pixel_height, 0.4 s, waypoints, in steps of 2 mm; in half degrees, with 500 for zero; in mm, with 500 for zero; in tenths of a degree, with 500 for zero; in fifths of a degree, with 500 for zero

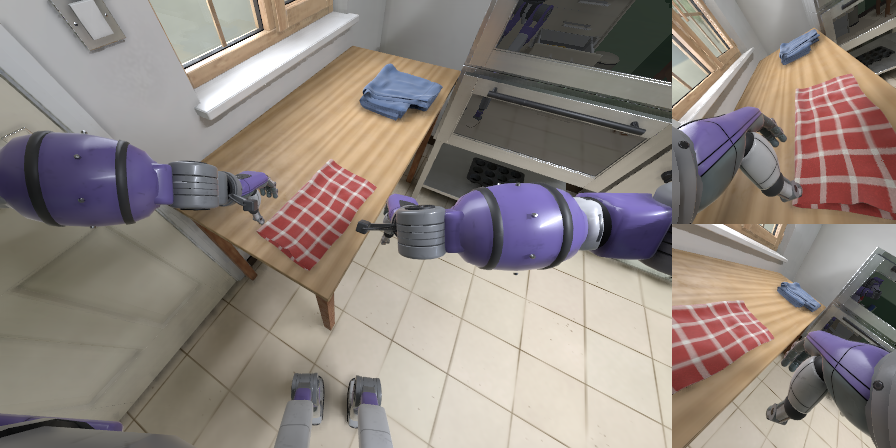R 124 465 292, -6 99 10, 25 -8 96, 64, tips 14 8 124, 21 86 125, 4 86 125, -13 87 122. L -176 456 345, 6 100 2, -20 4 -98, 67, tips 14 -6 124, 21 -88 126, 4 -88 126, -12 -88 122. Base. Head 3 57. Camera 1355, 0 84 54, 100 0 0

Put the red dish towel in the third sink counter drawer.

R368216443499510504509t501494500i500506500m500506500r500506500 L280196445497524497508t501505500i500496500m500495500r500496500 B500500500
